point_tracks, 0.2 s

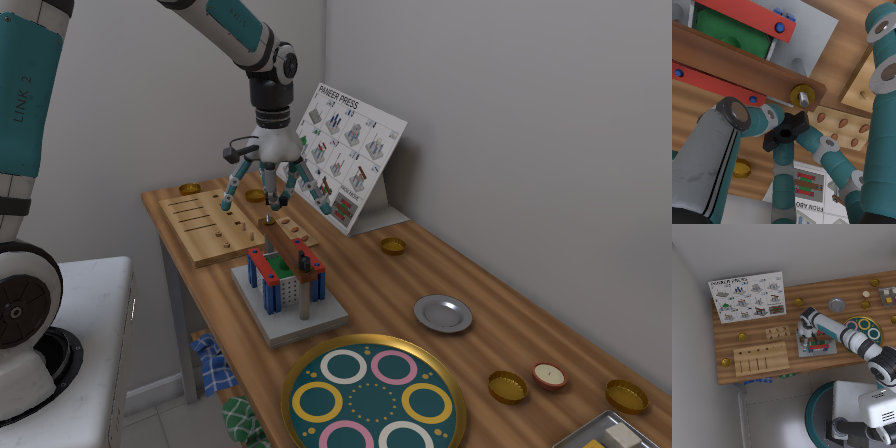R -113 -45 917, -2 87 49, 7 -49 87, 15, tips 0 -14 146, 89 -29 145, 10 13 146, -10 13 146, -98 -32 142. Base. Camera 1416, 3 -87 -49
0: (273.1, 138.6, 0.858)
1: (274.0, 203.3, 0.902)
2: (277.2, 195.1, 0.932)
3: (0.000, -0.014, 0.146)
4: (0.089, -0.029, 0.145)
5: (0.010, 0.013, 0.146)
6: (-0.010, 0.013, 0.146)
7: (-0.098, -0.032, 0.142)
base: (0.000, 0.000, 0.000)

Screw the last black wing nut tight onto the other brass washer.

0: (265.0, 138.0, 0.865)
1: (266.5, 200.5, 0.915)
2: (267.8, 195.7, 0.932)
3: (0.000, -0.001, 0.139)
4: (0.090, -0.029, 0.145)
5: (0.003, 0.004, 0.141)
6: (-0.003, 0.002, 0.140)
7: (-0.100, -0.032, 0.140)
